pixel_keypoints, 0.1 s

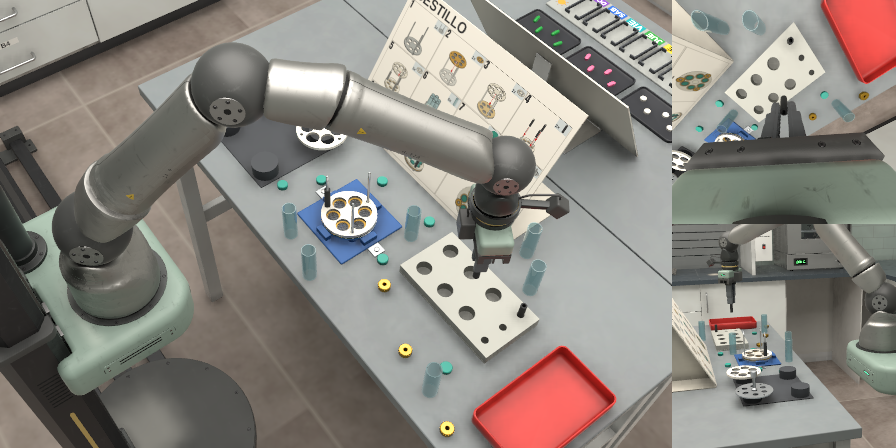R 221 55 1185, 1 59 81, 2 81 -59, 10. Base. Camera 2004, 0 -59 -81

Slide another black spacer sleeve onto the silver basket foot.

R624450511613512509614532511 B500500500
